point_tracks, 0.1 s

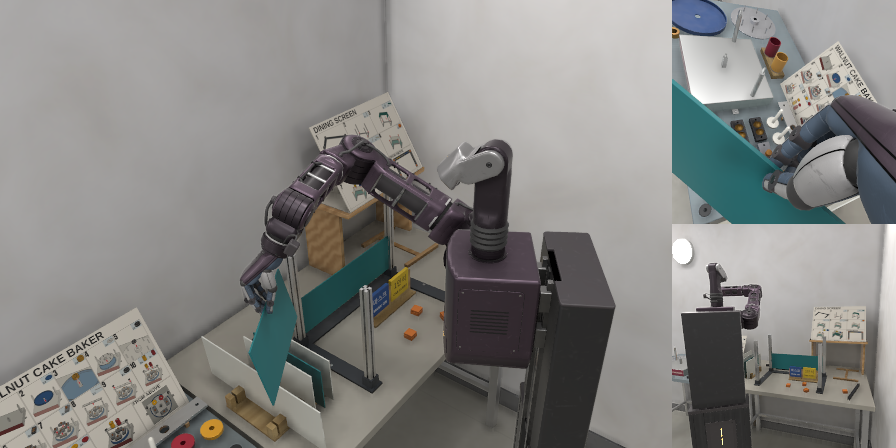R -134 162 1085, 22 93 29, -97 21 7, 0, tips 13 34 104, 18 45 106, 2 44 104, -10 42 102, -23 41 91. Base. Camera 1157, -7 -87 -50
0: (247.9, 250.2, 1.050)
1: (269.9, 306.9, 1.084)
2: (259.8, 309.0, 1.085)
3: (0.013, 0.034, 0.104)
4: (0.018, 0.045, 0.106)
5: (0.002, 0.044, 0.104)
6: (-0.010, 0.042, 0.102)
7: (-0.023, 0.041, 0.091)
base: (0.000, 0.000, 0.000)

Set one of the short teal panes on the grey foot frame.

0: (248.3, 249.9, 1.049)
1: (270.3, 306.6, 1.084)
2: (260.1, 308.7, 1.085)
3: (0.014, 0.063, 0.088)
4: (0.016, 0.025, 0.096)
5: (0.003, 0.038, 0.101)
6: (-0.010, 0.040, 0.101)
7: (-0.022, 0.041, 0.091)
base: (0.000, 0.000, -0.001)
